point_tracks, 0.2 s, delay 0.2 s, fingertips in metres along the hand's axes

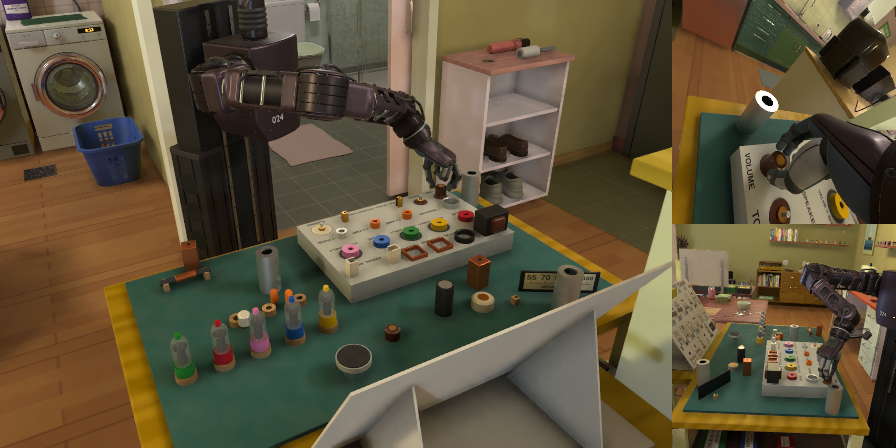R 239 -91 1285, 5 87 50, 95 11 -29, 26, tips 13 22 104, 20 60 105, 6 61 106, -9 36 47, -18 35 43. Base. Camera 640, -4 -87 -49
0: (441.6, 133.8, 1.226)
1: (429.2, 182.3, 1.292)
2: (449.4, 184.2, 1.279)
3 thumb: (0.013, 0.022, 0.104)
4 index: (0.020, 0.060, 0.105)
5 middle: (0.006, 0.061, 0.106)
6 ring: (-0.009, 0.036, 0.047)
7 little: (-0.018, 0.035, 0.043)
base: (0.000, 0.000, 0.000)

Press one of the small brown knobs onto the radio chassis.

0: (442.8, 127.8, 1.220)
1: (429.5, 177.0, 1.286)
2: (450.7, 179.0, 1.272)
3 thumb: (0.013, 0.018, 0.104)
5 middle: (0.006, 0.060, 0.105)
6 ring: (-0.009, 0.035, 0.051)
7 little: (-0.018, 0.034, 0.046)
